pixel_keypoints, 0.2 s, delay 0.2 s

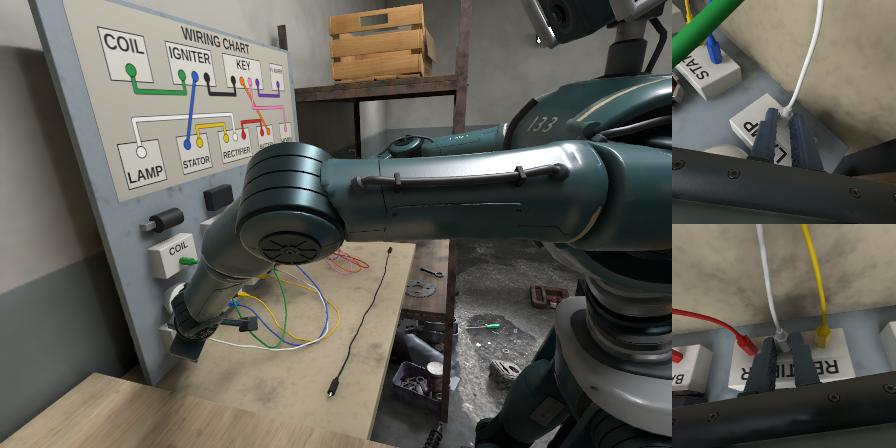R -183 117 936, -46 73 51, -29 42 -86, 17. L -276 219 664, -35 45 82, -21 82 -53, 15. Base. Camera 471, -6 -94 -32

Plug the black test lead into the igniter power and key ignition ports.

R451515498438553503431566493 L364645495357682491367645501 B500500500
